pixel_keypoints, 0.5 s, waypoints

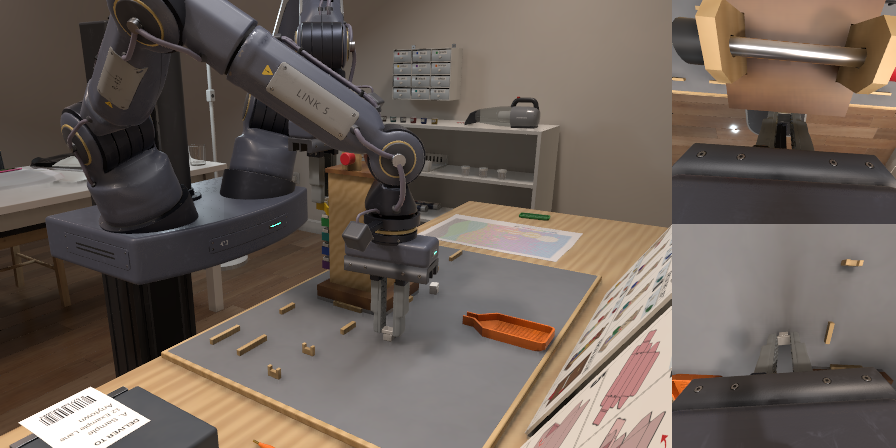R 70 131 707, 1 96 28, -89 -12 44, 16. L -21 -48 858, 0 96 28, -59 23 -78, 16. Base. Camera 354, -1 -96 -28

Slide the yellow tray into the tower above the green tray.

R554517500559649506545644496 L490341494486457501494453487 B500500500
